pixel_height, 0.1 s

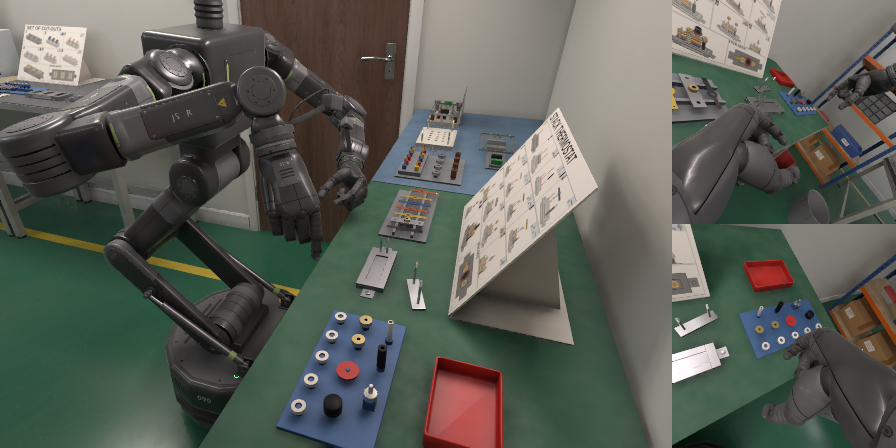R -43 353 580, 7 97 25, 35 21 -91, 46, tips 15 5 124, 15 88 126, 6 43 74, -10 40 66, -21 39 60. L -8 421 850, -67 21 -72, -73 0 68, 19, tips 15 -23 125, 15 -71 125, 6 -44 74, -10 -40 66, -21 -39 60. Base. Camera 491, 1 50 87, 100 -1 0

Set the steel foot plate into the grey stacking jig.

R316230135500499500501t500500500i500500500m500500501r500500501l500500500 L329197070500500500501t500500500i499500500m500500501r500499500l500500500 B500500500
